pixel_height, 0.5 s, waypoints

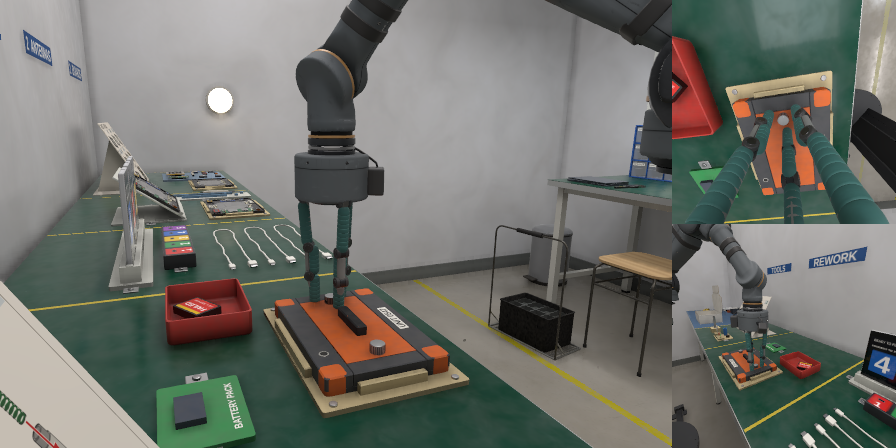R -6 245 636, 0 100 0, 58 0 82, 32. Base. Camera 286, 0 22 98, 100 0 0

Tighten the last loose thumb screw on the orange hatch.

R330264083502500501546 B500500500
